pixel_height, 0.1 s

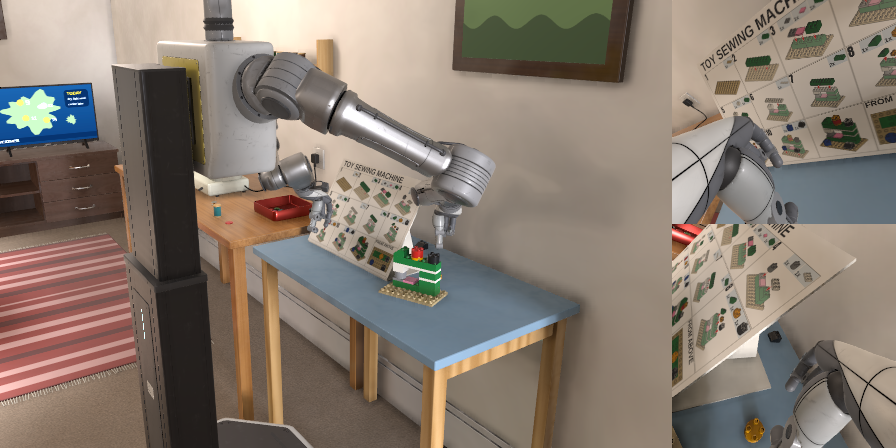R 283 585 1613, -7 100 2, 20 0 98, 28, tips 15 20 122, 17 82 123, 7 47 80, -11 43 71. L -48 575 1724, 0 100 0, -44 0 -90, 29, tips 15 -19 122, 17 -81 123, 7 -47 80, -11 -44 71. Base. Camera 687, 0 31 95, 100 1 0

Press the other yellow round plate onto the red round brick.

R437257060501491501501t500500500i501500499m500501499r500500500 L320228113500500500499t500500500i500499500m500500500r500500500 B500500500
